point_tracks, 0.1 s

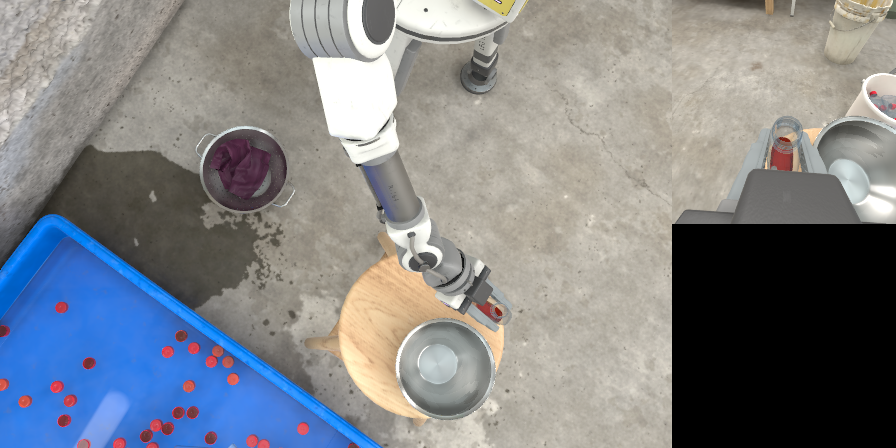R 268 150 929, 63 50 60, -55 83 -12, 31. Camera 1438, -1 -15 -99
0: (461.0, 281.6, 0.857)
1: (504.7, 300.2, 0.932)
2: (488.8, 326.4, 0.926)

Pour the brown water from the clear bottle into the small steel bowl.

0: (465.6, 284.2, 0.826)
1: (511.2, 308.4, 0.896)
2: (493.2, 330.6, 0.894)
